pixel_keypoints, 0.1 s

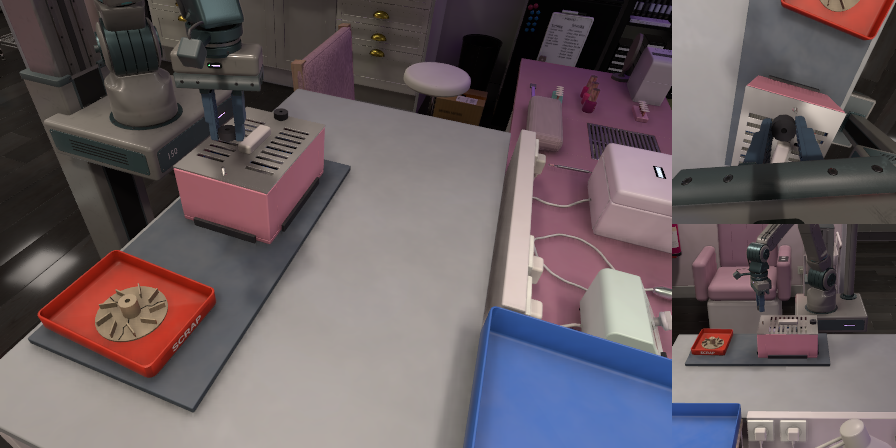R -160 -138 649, -5 76 65, -100 -3 -3, 26. Base. Camera 1399, 5 -76 -65

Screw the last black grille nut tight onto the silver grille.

R372237519390357519377359514 B500500500
